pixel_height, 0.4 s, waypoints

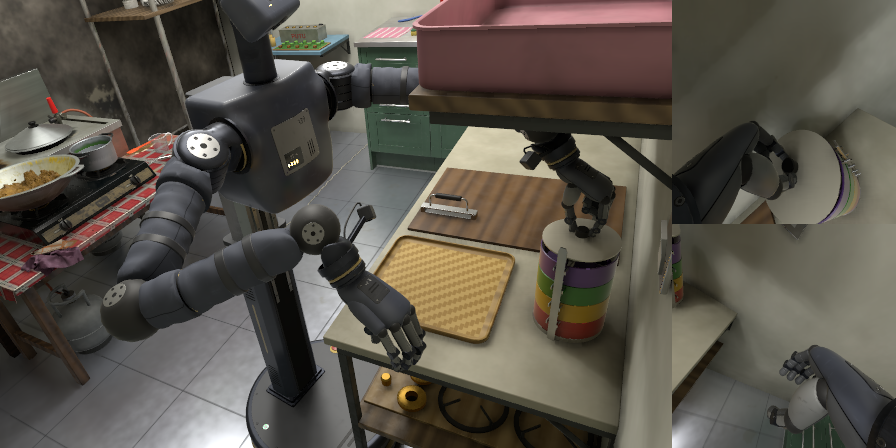R 8 588 541, 0 100 0, 80 0 -60, 47, tips 15 16 124, 21 78 125, 4 79 125, -12 79 122, -28 81 109. L 400 595 793, -1 100 0, -80 0 61, 9, tips 15 -29 125, 15 -62 126, 7 -45 63, -10 -42 56, -22 -42 51. Base. Camera 833, -8 55 83, 99 14 0

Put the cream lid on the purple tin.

R392343245500500500501t500500500i500500500m500500500r500500500l500500500 L581235221500500500491t502482495i503516495m500500500r500500500l501500500 B500500500
